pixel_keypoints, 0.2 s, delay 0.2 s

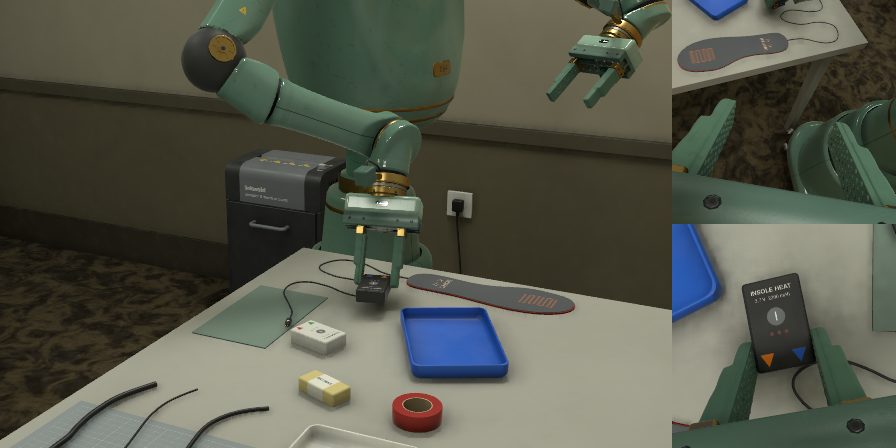R 60 79 1373, -11 98 -19, -98 -7 20, 42. L 394 -213 1564, -65 73 -23, -55 -24 80, 72. Camera 541, 0 -95 -31

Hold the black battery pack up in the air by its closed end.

R544437502560555503525554493 L755252484694325486734332483
